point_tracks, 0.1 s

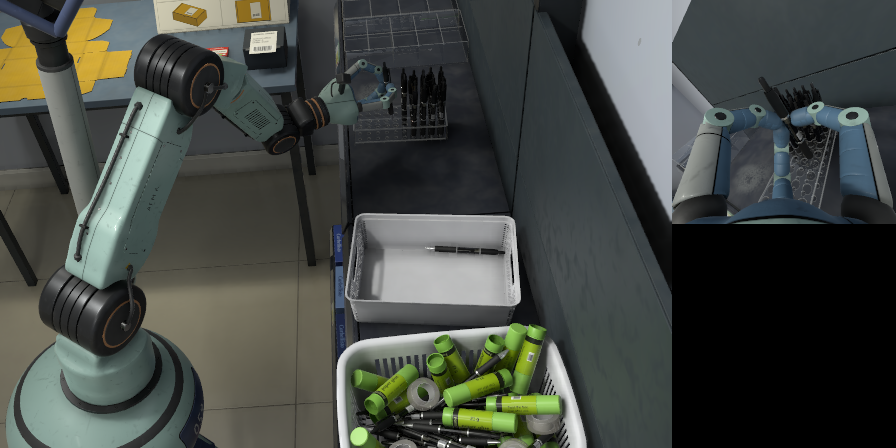R 106 -281 1517, 88 -40 25, 36 91 21, 7, tips 0 -11 130, 14 9 133, -8 1 129. Base. Camera 1012, -8 -71 -69
0: (335.4, 103.7, 1.487)
1: (386.1, 75.3, 1.515)
2: (390.7, 88.2, 1.520)
3: (0.000, -0.011, 0.130)
4: (0.014, 0.009, 0.133)
5: (-0.008, 0.001, 0.129)
base: (0.000, 0.000, 0.000)

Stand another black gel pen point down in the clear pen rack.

0: (336.9, 104.7, 1.491)
1: (385.7, 75.5, 1.523)
2: (389.6, 84.8, 1.527)
3: (0.000, -0.009, 0.129)
4: (0.004, 0.002, 0.126)
5: (-0.002, 0.002, 0.126)
